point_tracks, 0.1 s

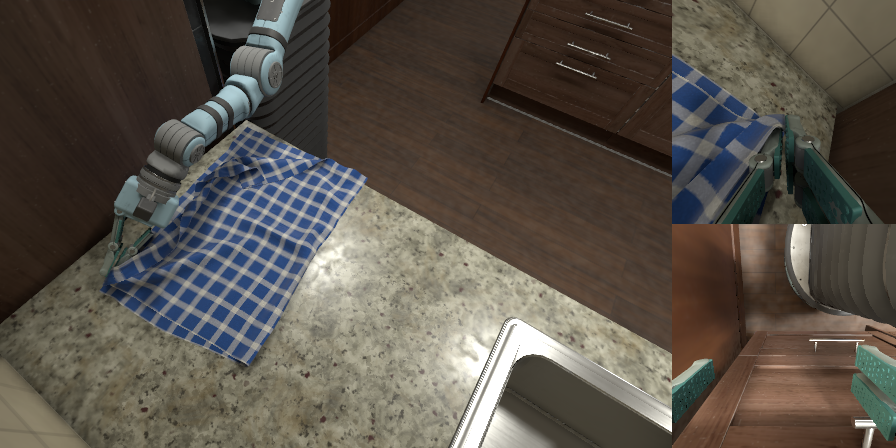R -571 -443 1191, -3 53 85, 82 49 -28, 120. L -371 67 623, -50 86 6, -79 -43 -44, 2. Camera 1527, 3 -53 -85
0: (141.3, 49.8, 1.089)
1: (141.7, 76.1, 1.210)
2: (171.9, 93.2, 1.171)
10: (147.3, 201.2, 0.616)
11: (106.4, 260.8, 0.618)
12: (120.2, 265.8, 0.628)

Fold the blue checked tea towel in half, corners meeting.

10: (147.9, 205.6, 0.624)
11: (107.2, 264.8, 0.624)
12: (119.2, 269.9, 0.630)
